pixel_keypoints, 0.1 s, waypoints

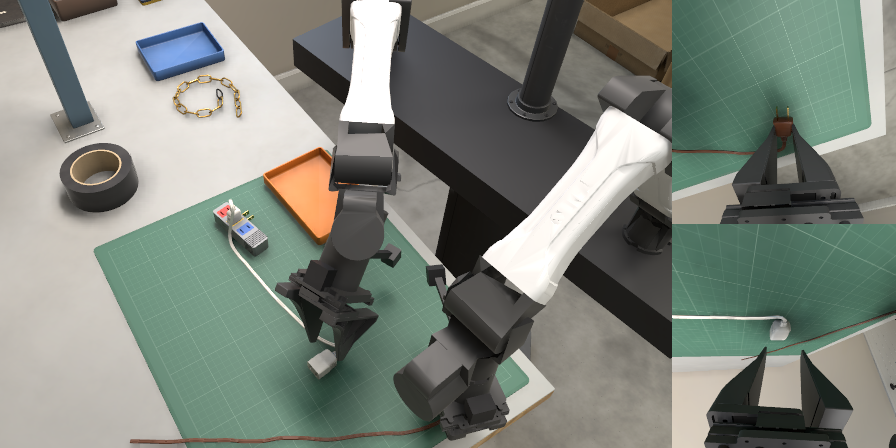R -9 157 819, -36 92 16, 75 39 -53, 46. L 140 211 819, 2 67 75, 97 -20 15, 21. Camera 783, 1 -63 -77

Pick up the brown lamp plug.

R526553500475659499510694501 L615669503616737502593746503
